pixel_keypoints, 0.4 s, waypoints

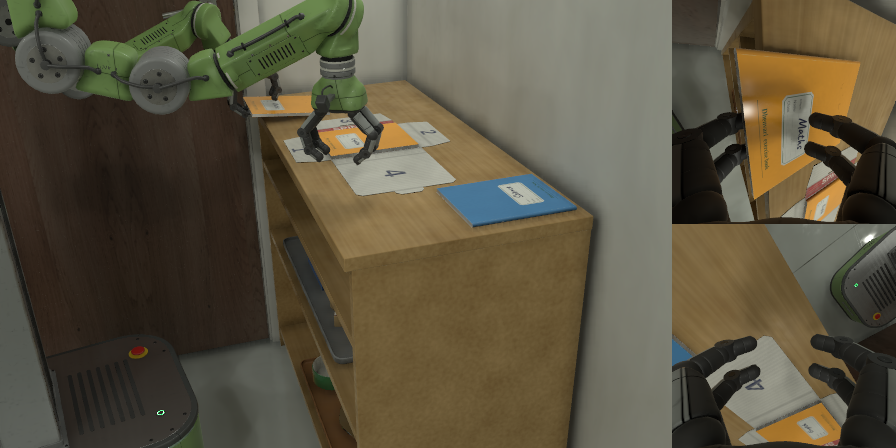R 10 -118 1313, 5 90 44, -95 -10 30, 55, tips 18 -35 135, 18 35 135, -18 36 136, -18 -36 136. L -176 -291 1812, 53 70 49, 81 -59 -4, 48, tips 18 32 133, 18 -32 134, -18 -32 134, -18 31 134. Base. Camera 545, -5 -90 -44

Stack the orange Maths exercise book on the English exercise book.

R501302500523401500486397499t500499501i500501500m500500500r500500500 L400241492435294492423307491t500488497i500518495m500518495r500483496 B500500500
